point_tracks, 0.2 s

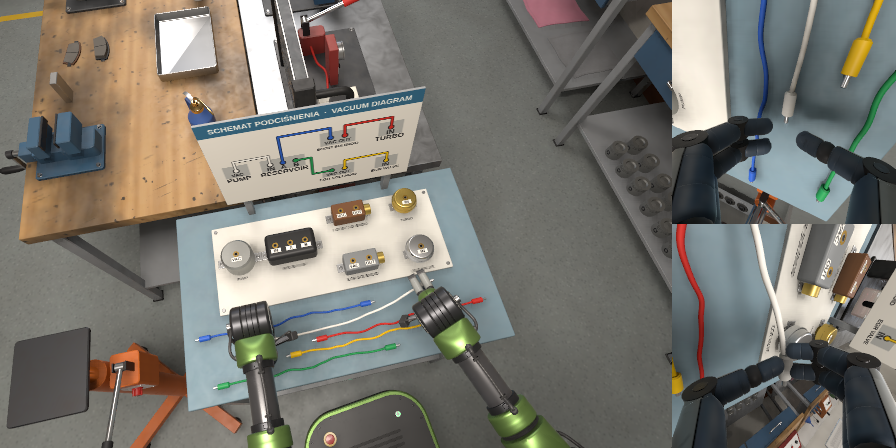R 210 148 1000, -8 -34 94, -49 -81 -33, 3, tips 0 -9 126, 12 10 131, -12 12 130. L -186 295 1006, -18 16 97, 29 95 -10, 23, tips 0 20 129, 12 -19 131, -12 -19 131. Base. Camera 1075, 0 -41 -91
0: (435.1, 309.1, 0.887)
1: (422.0, 286.3, 1.004)
2: (418.2, 279.4, 0.996)
3: (0.000, -0.009, 0.126)
4: (0.012, 0.010, 0.131)
5: (-0.012, 0.012, 0.130)
10: (260.1, 349.2, 0.890)
11: (262.2, 350.6, 1.004)
12: (257.5, 333.7, 1.008)
13: (0.000, 0.020, 0.129)
14: (0.012, -0.019, 0.131)
15: (-0.012, -0.019, 0.131)
base: (0.000, 0.000, 0.000)

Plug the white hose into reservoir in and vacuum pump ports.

0: (437.0, 304.1, 0.905)
1: (422.0, 288.1, 1.024)
2: (418.8, 281.6, 1.019)
3: (0.000, 0.010, 0.112)
4: (0.012, -0.008, 0.118)
5: (-0.012, -0.007, 0.118)
10: (260.5, 349.0, 0.890)
11: (262.7, 350.7, 1.004)
12: (257.9, 333.8, 1.009)
13: (0.000, 0.021, 0.129)
14: (0.012, -0.020, 0.131)
15: (-0.012, -0.020, 0.131)
